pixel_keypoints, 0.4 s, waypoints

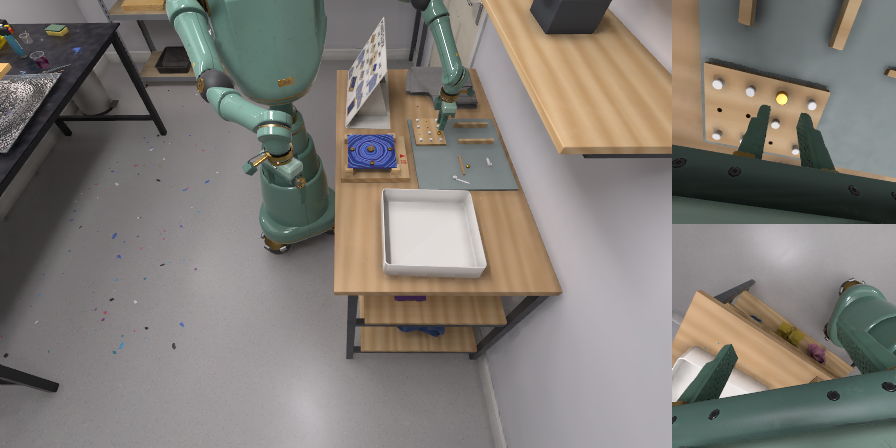R -137 -96 978, 1 58 81, -76 -52 38, 110. L 416 -397 1404, 1 57 82, 0 82 -57, 31. Base. Camera 1797, -2 -58 -82

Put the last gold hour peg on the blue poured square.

R444399500467464500434430500 L612314509605358508603345508 B500500500
